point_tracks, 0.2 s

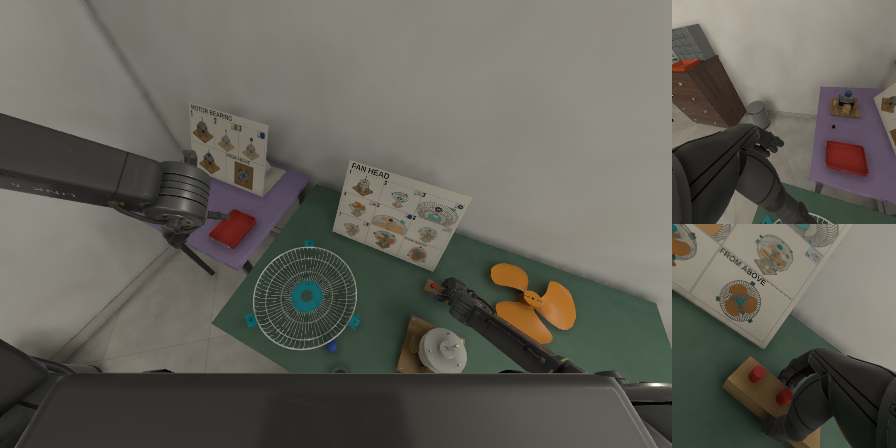R 374 236 779, -5 52 85, 55 -70 46, 35, tips 12 9 104, 20 57 106, 5 56 106, -9 35 47, -18 35 43. L -286 -1 479, 10 12 99, 95 -29 -6, 81, tips 13 10 103, 18 -89 104, 3 -90 105, -11 -90 102, -24 -88 86. Base. Head 0 54. Camera 789, 0 -58 -81
0: (460.9, 280.7, 0.677)
1: (439.9, 297.6, 0.767)
2: (445.0, 284.4, 0.792)
3: (0.012, 0.009, 0.104)
4: (0.020, 0.057, 0.106)
5: (0.005, 0.056, 0.106)
6: (-0.009, 0.035, 0.047)
7: (-0.018, 0.035, 0.043)
10: (150.0, 213.7, 0.360)
11: (223.1, 215.6, 0.476)
12: (179.9, 229.4, 0.482)
13: (0.013, 0.010, 0.103)
14: (0.018, -0.089, 0.104)
15: (0.003, -0.090, 0.105)
16: (-0.011, -0.090, 0.102)
17: (-0.024, -0.088, 0.086)
base: (0.000, 0.000, 0.000)
head: (0.001, 0.949)

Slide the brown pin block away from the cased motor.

0: (462.5, 278.2, 0.684)
1: (442.1, 293.4, 0.777)
2: (445.9, 283.8, 0.796)
3: (0.013, 0.029, 0.101)
4: (0.019, 0.048, 0.103)
5: (0.005, 0.046, 0.102)
6: (-0.009, 0.036, 0.047)
10: (150.0, 213.8, 0.360)
11: (223.1, 215.6, 0.476)
12: (179.9, 229.4, 0.482)
head: (0.004, 0.950)
